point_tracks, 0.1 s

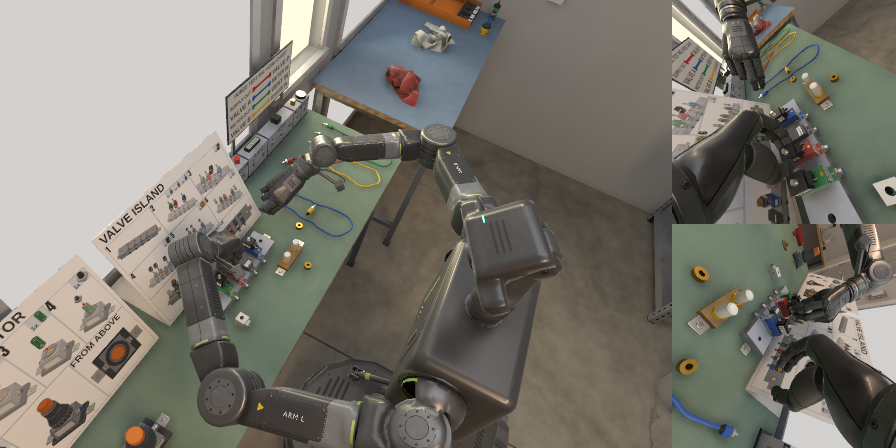R -186 -60 1212, -60 26 75, -43 69 -58, 28, tips 15 25 124, 24 68 125, 7 69 126, -10 40 66, -21 40 59. L -275 104 1099, -16 58 80, -41 70 -59, 21, tips 14 -30 124, 24 -65 125, 6 -66 125, -10 -43 56, -22 -41 51. Base. Camera 1065, 17 -58 -79
0: (292.0, 188.5, 1.122)
1: (274.2, 196.6, 1.226)
2: (265.4, 207.8, 1.198)
3: (0.015, 0.025, 0.124)
4: (0.024, 0.068, 0.125)
5: (0.007, 0.069, 0.126)
6: (-0.010, 0.040, 0.066)
7: (-0.021, 0.040, 0.059)
10: (226.3, 237.6, 1.003)
11: (224.0, 269.2, 1.087)
12: (232.9, 257.3, 1.111)
13: (0.014, -0.030, 0.124)
14: (0.024, -0.065, 0.125)
15: (0.006, -0.066, 0.125)
16: (-0.010, -0.043, 0.056)
17: (-0.022, -0.041, 0.051)
base: (0.000, 0.000, 0.000)

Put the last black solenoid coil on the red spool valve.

0: (292.0, 188.6, 1.121)
1: (274.2, 196.7, 1.226)
2: (265.4, 207.7, 1.198)
3: (0.015, 0.026, 0.124)
5: (0.007, 0.069, 0.125)
6: (-0.010, 0.041, 0.066)
10: (226.3, 237.8, 1.003)
11: (223.7, 269.7, 1.086)
12: (233.0, 257.3, 1.111)
13: (0.014, -0.029, 0.124)
14: (0.024, -0.067, 0.125)
15: (0.006, -0.067, 0.125)
17: (-0.021, -0.041, 0.051)
